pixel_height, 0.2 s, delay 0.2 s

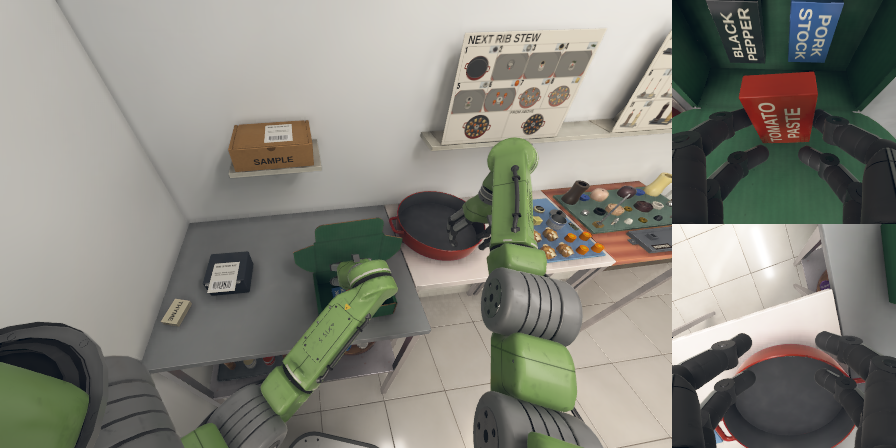R 361 549 468, 0 100 0, -99 0 15, 53, tips 18 -34 146, 18 35 147, -18 36 146, -18 -35 146. L 37 623 418, -12 76 63, -98 0 -19, 44, tips 18 29 147, 18 -32 147, -18 -21 146, -18 21 146. Base. Camera 748, 0 72 69, 100 0 0

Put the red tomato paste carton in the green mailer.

R467238199500500500501t500500500i500501500m500500500r500500500 L350279066500500500485t500496499i500506499m500498500r500503500 B500500500
